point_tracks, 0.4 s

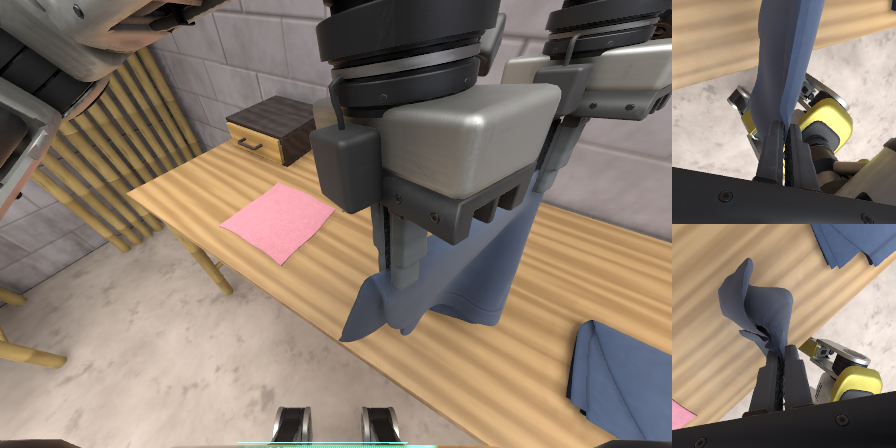R 235 -53 261, 14 80 58, 49 45 -75, 4. L 49 34 178, 16 80 58, 49 45 -75, 4. Base. Head 0 48. Camera 1306, 0 -67 -74
0: (588.2, 49.0, 0.192)
1: (524.5, 174.8, 0.270)
2: (548.6, 180.9, 0.252)
10: (398.1, 95.0, 0.109)
11: (408.2, 275.0, 0.169)
12: (386.9, 257.0, 0.187)
base: (0.000, 0.000, 0.000)
head: (0.001, 0.839)

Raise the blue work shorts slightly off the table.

0: (553.6, 42.6, 0.206)
1: (502.0, 163.5, 0.285)
2: (519.6, 167.8, 0.271)
10: (372.2, 85.2, 0.119)
11: (389.4, 256.2, 0.182)
12: (369.4, 240.5, 0.200)
